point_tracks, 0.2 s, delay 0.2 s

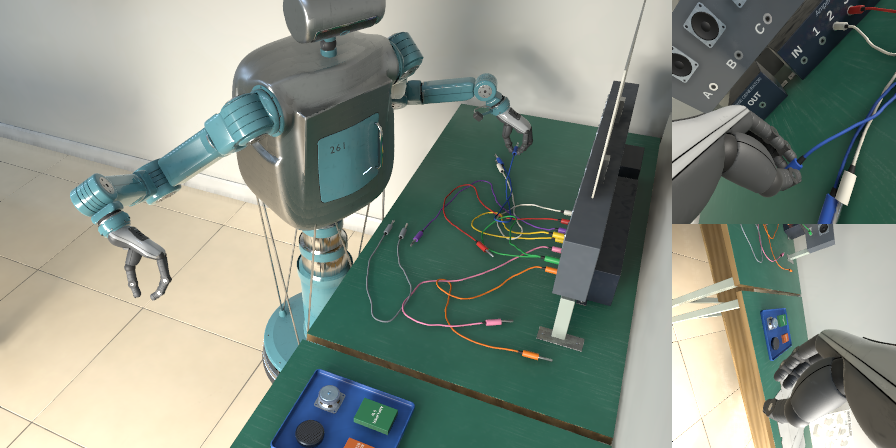R -387 139 1290, -4 99 12, 99 5 -12, 25, tips 15 27 124, 21 67 125, 4 67 125. L 556 -231 1951, 11 76 64, -91 -18 37, 8, tips 15 -35 124, 21 -58 125, 4 -58 125. Base. Camera 1114, -4 -78 -62
0: (145.8, 232.7, 1.276)
1: (135.4, 290.0, 1.293)
2: (156.3, 291.4, 1.287)
3: (0.015, 0.027, 0.124)
4: (0.021, 0.067, 0.125)
5: (0.004, 0.067, 0.125)
10: (517.6, 114.8, 1.874)
11: (510.0, 147.8, 1.956)
12: (519.1, 149.1, 1.946)
13: (0.015, -0.035, 0.124)
14: (0.021, -0.058, 0.125)
15: (0.004, -0.058, 0.125)
base: (0.000, 0.000, 0.000)

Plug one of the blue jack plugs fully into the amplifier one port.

0: (145.9, 232.8, 1.276)
1: (135.4, 290.1, 1.293)
2: (156.3, 291.5, 1.287)
4: (0.021, 0.068, 0.125)
10: (524.4, 123.0, 1.820)
11: (519.1, 156.7, 1.901)
12: (524.5, 159.1, 1.888)
13: (0.017, -0.053, 0.117)
14: (0.020, -0.046, 0.121)
15: (0.005, -0.051, 0.122)
